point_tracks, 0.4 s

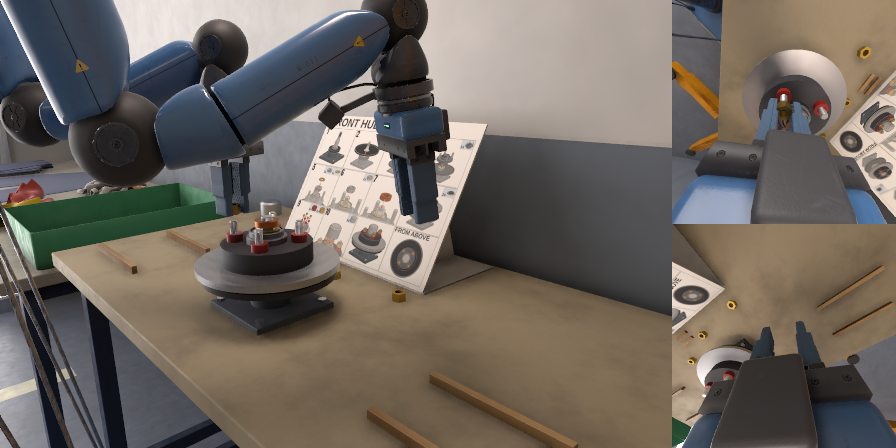R 102 -20 649, 17 94 30, 27 25 -93, 34. L -155 -28 786, 2 96 27, 65 -22 73, 20. Base. Camera 341, -2 -96 -26
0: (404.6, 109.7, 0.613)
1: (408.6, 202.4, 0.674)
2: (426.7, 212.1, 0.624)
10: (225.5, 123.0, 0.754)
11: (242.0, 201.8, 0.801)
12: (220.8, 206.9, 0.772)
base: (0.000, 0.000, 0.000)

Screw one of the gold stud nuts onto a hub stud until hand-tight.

0: (404.6, 109.7, 0.613)
1: (408.6, 202.4, 0.675)
2: (426.7, 212.0, 0.625)
10: (225.1, 123.9, 0.755)
11: (236.5, 203.8, 0.795)
12: (225.8, 206.4, 0.780)
